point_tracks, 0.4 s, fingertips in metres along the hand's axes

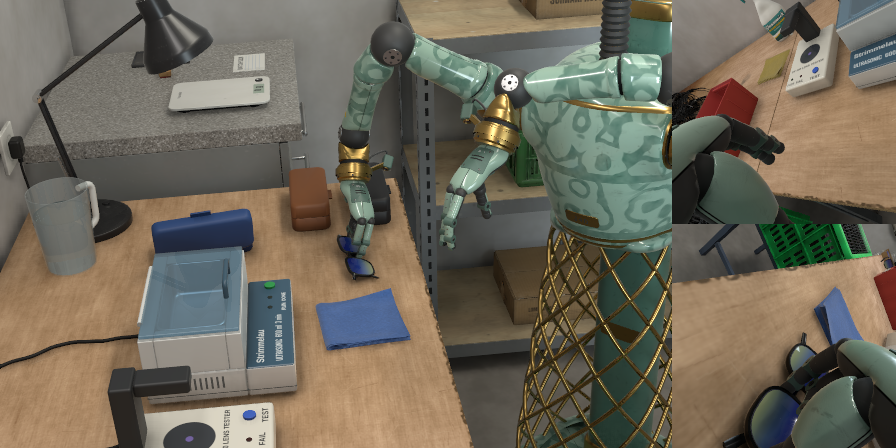R 34 39 1753, -19 87 46, 24 50 -83, 33, tips 13 7 105, 13 69 105, 5 36 62. L 184 3 1365, 7 88 47, 66 -39 65, 81, tips 13 10 103, 18 -89 104, 3 -89 105. Camera 867, -6 -88 -47
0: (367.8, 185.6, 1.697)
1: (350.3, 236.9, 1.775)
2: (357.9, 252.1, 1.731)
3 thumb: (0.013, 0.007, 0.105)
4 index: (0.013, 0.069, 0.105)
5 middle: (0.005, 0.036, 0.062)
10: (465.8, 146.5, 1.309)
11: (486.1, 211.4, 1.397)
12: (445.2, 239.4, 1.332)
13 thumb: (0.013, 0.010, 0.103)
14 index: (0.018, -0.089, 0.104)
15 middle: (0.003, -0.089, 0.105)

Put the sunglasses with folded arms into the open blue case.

0: (367.9, 185.6, 1.697)
1: (351.3, 238.9, 1.769)
2: (356.9, 250.0, 1.736)
3 thumb: (0.013, 0.009, 0.105)
4 index: (0.013, 0.065, 0.105)
5 middle: (0.005, 0.036, 0.059)
10: (465.9, 146.4, 1.309)
11: (486.0, 211.3, 1.397)
12: (445.1, 239.3, 1.332)
